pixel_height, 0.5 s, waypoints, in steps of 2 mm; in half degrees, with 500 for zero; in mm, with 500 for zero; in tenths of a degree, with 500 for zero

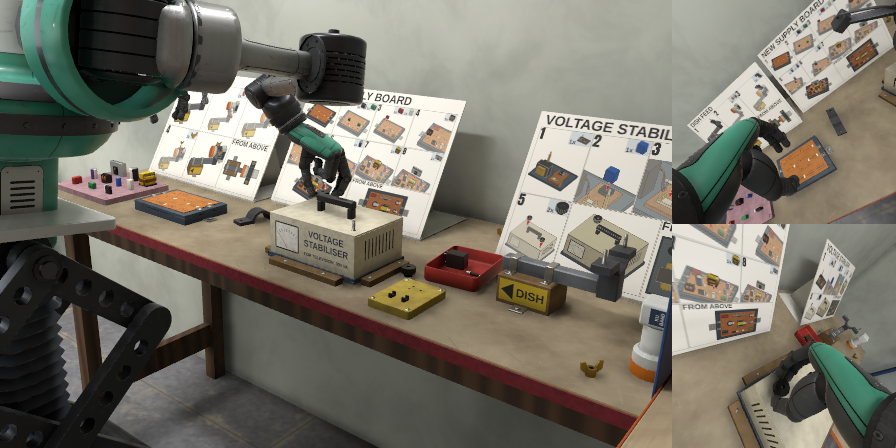R -18 361 1280, 1 100 1, 99 -1 -14, 28, tips 14 24 124, 24 67 126, 5 67 126, -10 42 57, -22 41 51. L -343 239 1407, 0 100 0, -64 -1 -77, 43, tips 15 -18 124, 24 -76 126, 6 -76 125, -10 -40 66, -22 -39 60. Base. Camera 1192, 0 32 95, 100 -1 0

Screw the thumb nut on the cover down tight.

R323190415499370500503t501500500i500505499m501503500r500498507l500499506 L165114476500500500499t500499500i500500500m501501500r500501499l501501499 B500501500
